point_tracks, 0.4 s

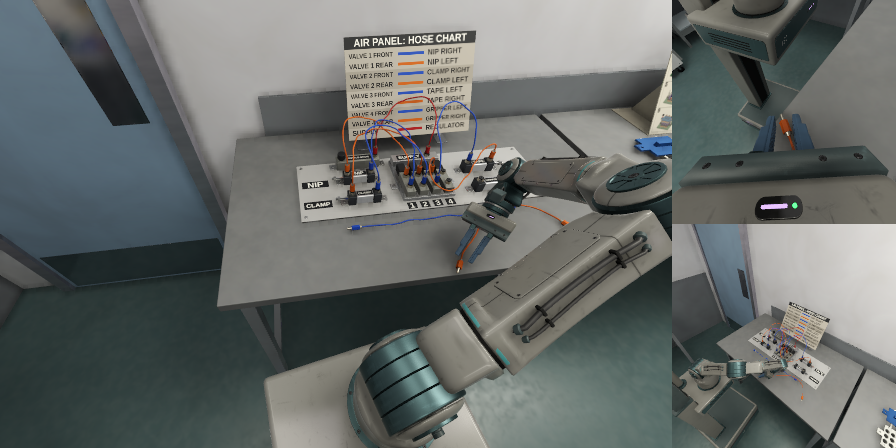R 322 76 737, -51 85 12, -74 -50 44, 23. Base. Camera 657, 0 -64 -77
0: (492.5, 212.2, 0.723)
1: (473.2, 258.7, 0.728)
2: (456.8, 249.1, 0.747)
base: (0.000, 0.000, 0.000)

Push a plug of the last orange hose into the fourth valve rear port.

0: (476.8, 212.0, 0.746)
1: (469.7, 260.2, 0.745)
2: (452.1, 254.2, 0.757)
